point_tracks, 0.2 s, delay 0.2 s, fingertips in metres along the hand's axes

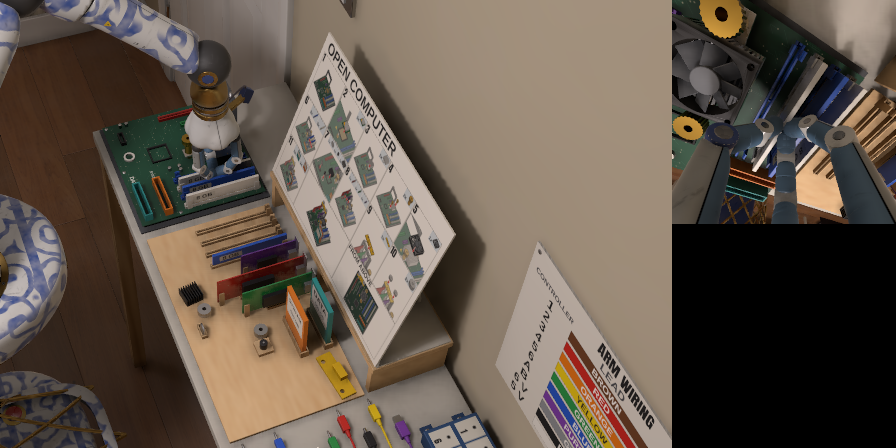R -213 -97 1929, -4 62 78, 39 73 -56, 0, tips 0 -9 145, 5 5 144, -4 5 146. Base. Camera 1516, 6 -62 -78
0: (210.7, 120.4, 1.835)
1: (211.8, 163.7, 1.934)
2: (215.6, 171.8, 1.923)
3 thumb: (0.000, -0.009, 0.145)
4 index: (0.005, 0.005, 0.144)
5 middle: (-0.004, 0.005, 0.146)
base: (0.000, 0.000, 0.000)

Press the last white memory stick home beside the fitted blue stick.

0: (210.9, 119.5, 1.833)
1: (207.8, 154.2, 1.945)
2: (219.9, 180.0, 1.909)
3 thumb: (0.000, 0.021, 0.122)
4 index: (-0.029, -0.017, 0.108)
5 middle: (0.031, -0.018, 0.106)
